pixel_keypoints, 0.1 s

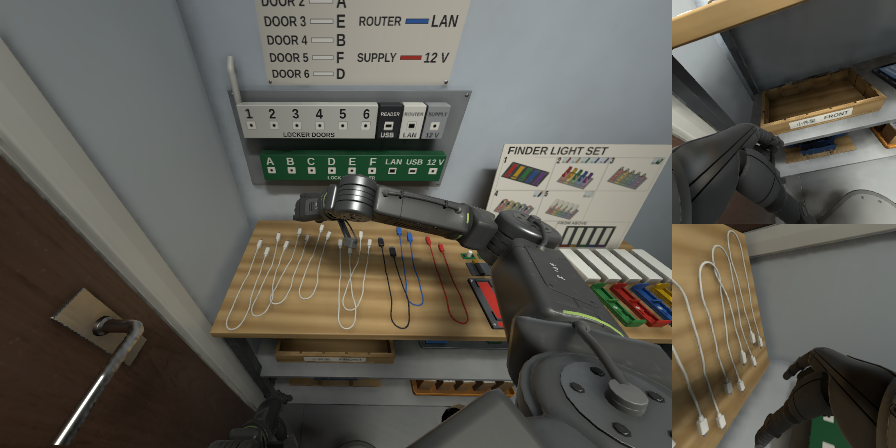R -59 -16 579, 2 9 100, -100 -1 2, 45, tips 13 -1 105, 13 76 106, 5 36 63, -9 34 56, -18 33 50. L -103 442 507, 39 76 53, 28 45 -85, 81, tips 13 10 103, 18 -89 104, 3 -90 105, -11 -90 102, -24 -88 86. Base. Head -24 40. Camera 1326, 0 -76 -64

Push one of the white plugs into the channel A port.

R444492557467499545445499546t500504499i500489500m500500500r500500500l500500500 L423768500456839500451758500 B500500500 E500500
